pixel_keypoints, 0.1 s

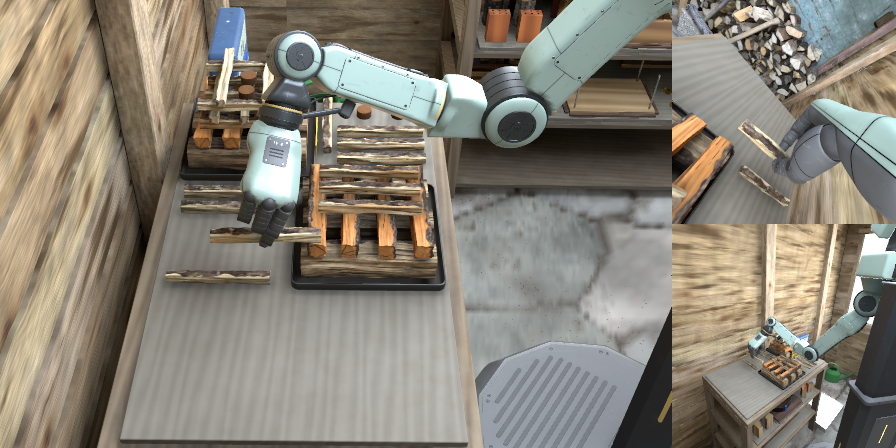R -106 10 1256, -28 69 67, -1 69 -72, 4, tips 19 39 148, 21 71 150, 8 54 76, -14 51 68. Base. Camera 1015, 1 -73 -69

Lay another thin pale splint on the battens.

R482406508463487506462500509t501511497i501489496m500499500r500500500
